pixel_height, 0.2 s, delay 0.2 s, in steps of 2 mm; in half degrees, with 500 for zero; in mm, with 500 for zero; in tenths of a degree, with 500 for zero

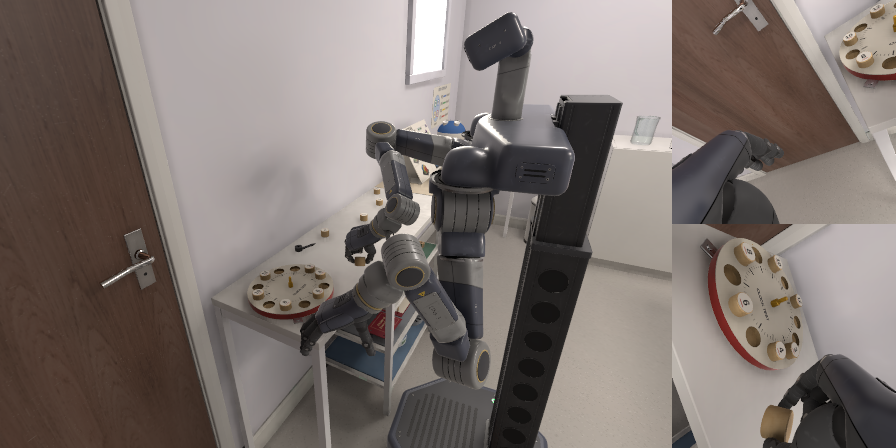R 50 553 932, 5 91 41, -99 0 11, 15, tips 15 25 124, 15 66 126, 7 44 63, -10 41 57, -22 42 51. L -11 501 529, 0 100 0, 97 0 -23, 96, tips 15 12 123, 21 -106 124, 4 -106 125, -13 -107 122, -28 -104 102. Base. Camera 1430, -2 42 91, 100 4 0

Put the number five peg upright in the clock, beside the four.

R358255445469500503485t501515496i502485496m500500500r500501499l500499500 L339344465500500500500 B500500500
